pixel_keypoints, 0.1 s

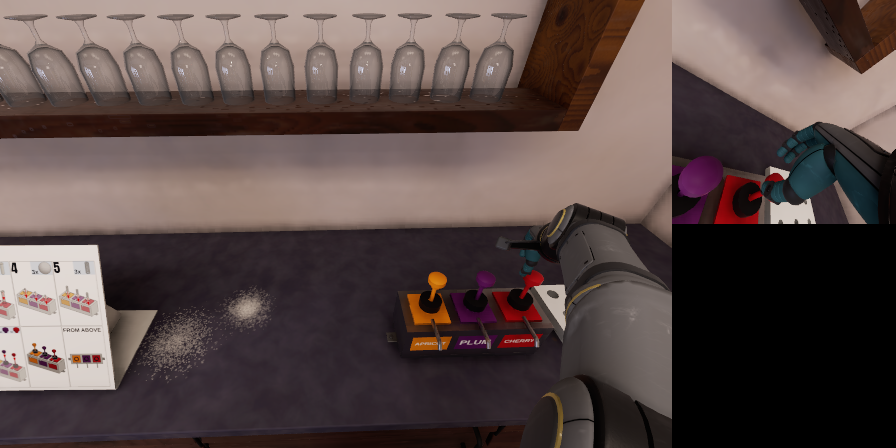R 362 73 589, 6 71 71, 46 -65 61, 36, tips 13 16 104, 18 63 105, 3 65 105. Base. Camera 662, 0 -78 -63

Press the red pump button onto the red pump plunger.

R682453485660544481658515483t500500500i500499500m500499500 B500500500
